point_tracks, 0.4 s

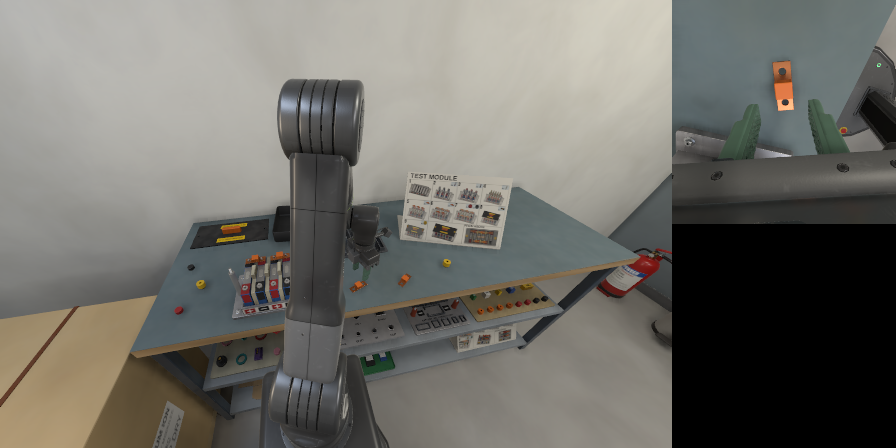R 84 163 767, 0 79 62, 53 52 -66, 44. Base. Head -11 38. Camera 684, 0 -79 -62
0: (362.2, 245.2, 0.693)
1: (354.0, 264.6, 0.788)
2: (365.3, 277.0, 0.746)
base: (0.000, 0.000, 0.000)
head: (-0.192, 0.662)

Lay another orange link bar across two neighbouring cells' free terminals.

0: (361.1, 253.2, 0.715)
1: (353.4, 271.0, 0.810)
2: (364.4, 283.5, 0.768)
